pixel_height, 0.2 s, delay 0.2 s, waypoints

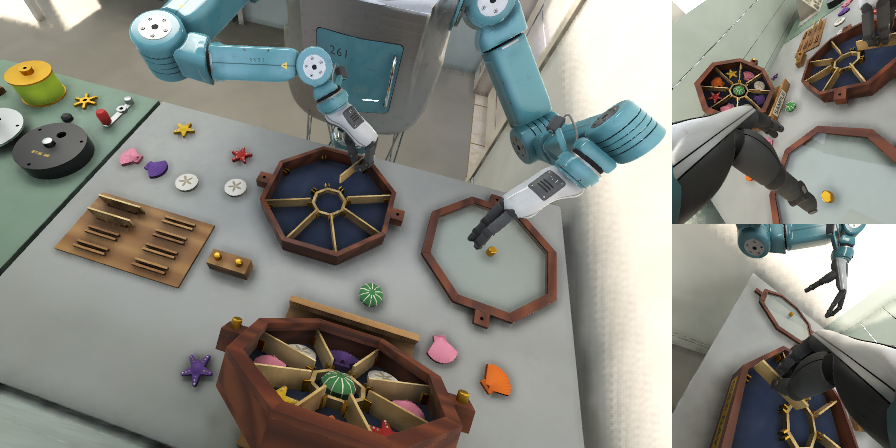R 90 558 529, 7 100 -6, 77 -9 -63, 0, tips 16 40 124, 21 54 125, 4 53 125. L 336 496 329, 0 100 0, 87 0 50, 96, tips 15 12 123, 21 -106 124, 4 -106 125. Base. Camera 629, 6 84 54, 100 -7 0

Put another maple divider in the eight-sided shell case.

R357162069500494503500t501515495i499491496m500494497 L498225132501499500500 B500501500
